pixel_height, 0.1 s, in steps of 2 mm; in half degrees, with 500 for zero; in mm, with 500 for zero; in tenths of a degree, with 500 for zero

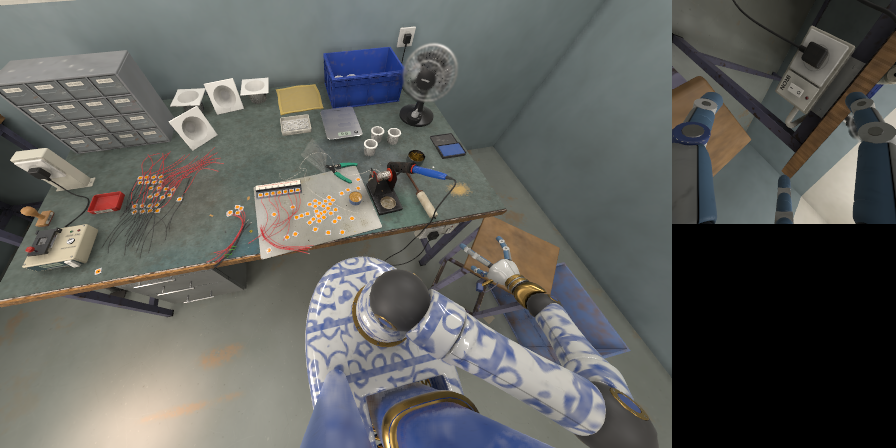R 530 774 314, -17 50 85, -10 -87 49, 142, tips 0 -82 147, 71 41 147, -71 41 147. Base. Camera 1481, 0 87 49, 100 0 0

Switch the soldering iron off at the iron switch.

done
